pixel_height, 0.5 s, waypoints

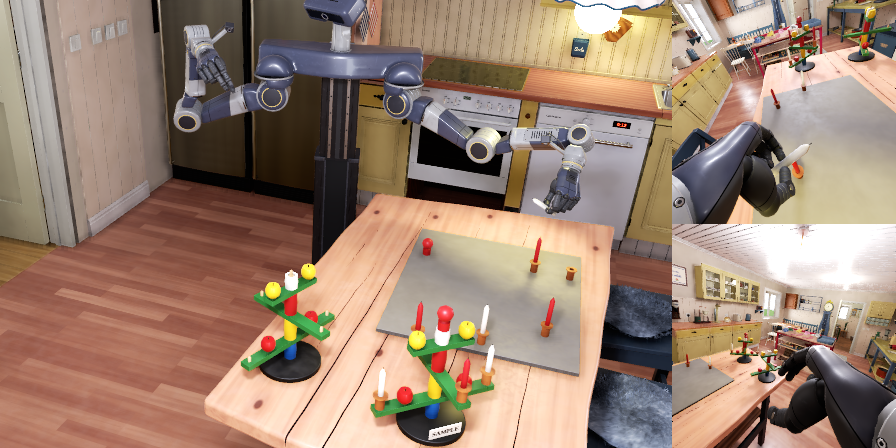R -282 590 1962, 55 74 -38, -6 -42 -90, 46, tips 15 16 125, 23 77 126, 6 78 126, -10 40 66, -21 39 59. L 644 873 1796, -35 93 4, 8 -1 100, 1, tips 17 -34 106, 19 -57 107, 6 -44 67, -10 -41 60, -22 -40 55. Base. Camera 1063, 2 46 89, 100 -4 0

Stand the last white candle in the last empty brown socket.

R228085473500500500501t500500500m500500500r500501499l500501499 L558207207495443533499t501497499i500503499m500499499r500500499l500500500 B500500500
